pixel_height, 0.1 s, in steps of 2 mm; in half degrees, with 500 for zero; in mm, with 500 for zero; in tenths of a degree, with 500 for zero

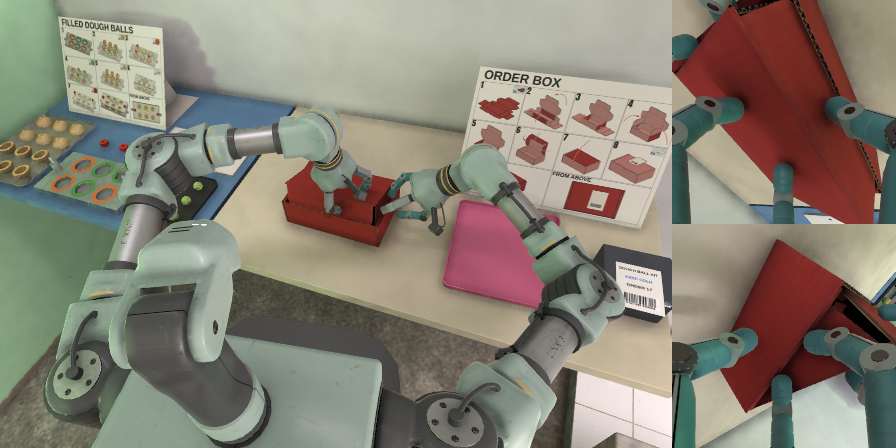R 72 713 660, -66 69 29, -64 -72 26, 42, tips 0 -32 146, 24 13 146, -25 12 146. L -39 676 675, 14 94 32, -37 35 -86, 71, tips 0 44 147, 37 -22 146, -37 -22 146. Base. Camera 1593, -6 76 65, 100 8 0

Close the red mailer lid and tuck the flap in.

R397201446499500498514t500498500i508483497m482489500 L342191457494500503498t500496499i500501500m499502500 B500500500
